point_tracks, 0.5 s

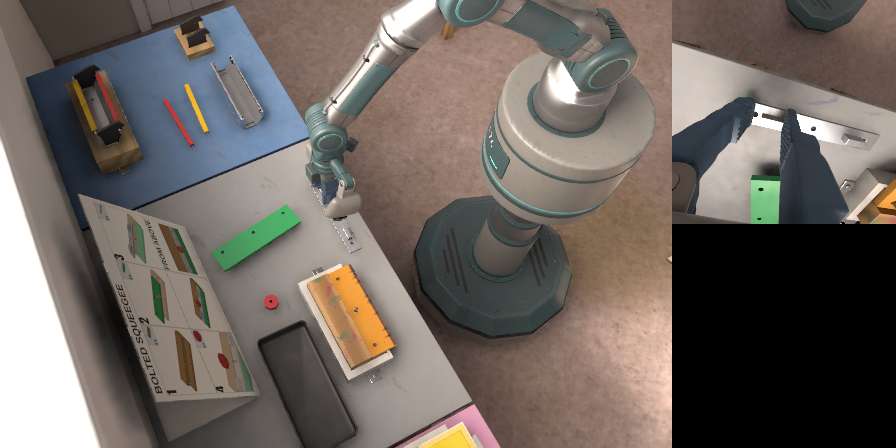R -18 -63 1441, 0 50 86, 46 77 -45, 37. Base. Camera 2111, 1 -47 -88
0: (326.4, 164.8, 1.337)
1: (321.7, 186.3, 1.454)
2: (332.9, 204.8, 1.428)
base: (0.000, 0.000, 0.000)

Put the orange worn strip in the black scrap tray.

0: (327.3, 165.2, 1.331)
1: (322.5, 186.7, 1.448)
2: (333.8, 205.3, 1.422)
